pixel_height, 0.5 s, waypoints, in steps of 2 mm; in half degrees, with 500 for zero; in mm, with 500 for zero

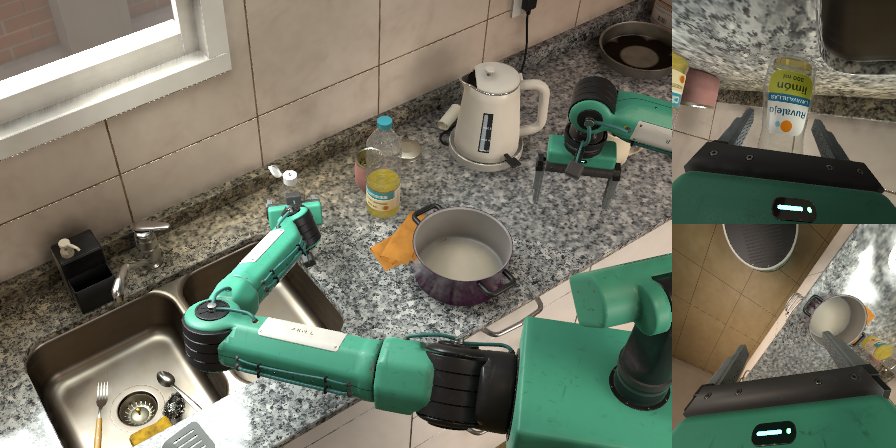R 392 1117 1118, 0 100 0, -98 0 21, 110. L -131 1385 1382, -13 50 86, -99 -1 -15, 86. Camera 2372, -2 72 69, 100 2 0

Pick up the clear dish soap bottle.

R570196628500500500500 L291201493500499500466
